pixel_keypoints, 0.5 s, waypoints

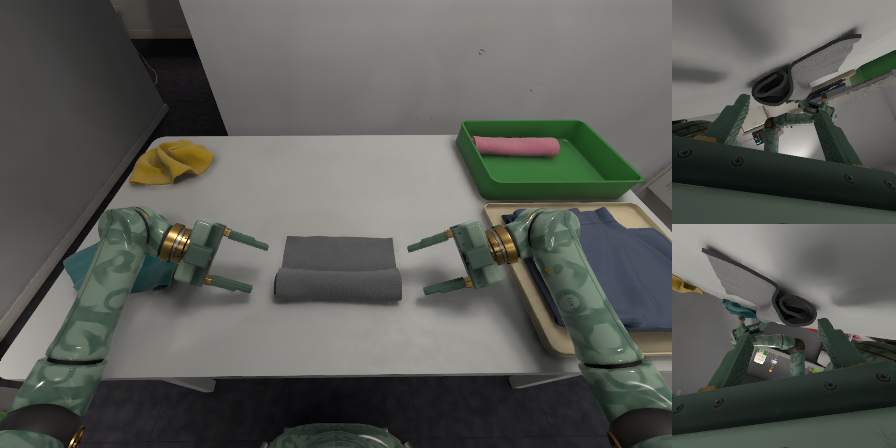R 165 85 504, -89 34 31, 35 93 -3, 75. L -159 83 509, 88 35 31, 36 -93 1, 75. Base. Head 0 52. Camera 511, 0 -61 -79

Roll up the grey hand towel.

R651537501580541574590593422 L352533499421538573413590420 B500500500
